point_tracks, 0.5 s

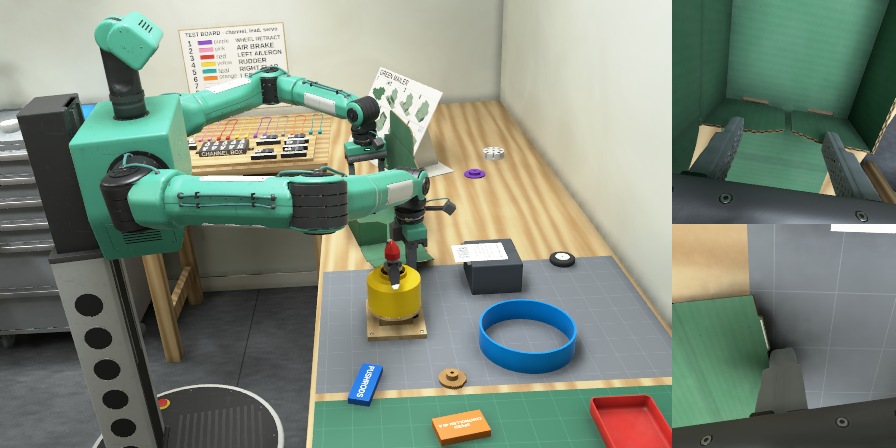R 178 98 1559, 7 90 43, 19 41 -89, 0. L 90 -119 1878, 8 89 45, -97 17 -15, 71. Base. Camera 809, -7 -89 -44
0: (409.1, 218.5, 1.507)
1: (409.1, 262.4, 1.568)
2: (411.6, 266.4, 1.550)
10: (363.9, 141.1, 1.824)
11: (351.0, 183.5, 1.871)
12: (381.9, 178.5, 1.884)
base: (0.000, 0.000, 0.000)

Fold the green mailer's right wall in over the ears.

0: (407.4, 206.8, 1.508)
1: (407.5, 251.1, 1.569)
2: (409.9, 255.0, 1.551)
10: (363.8, 144.8, 1.829)
11: (350.4, 187.1, 1.875)
12: (381.7, 182.3, 1.889)
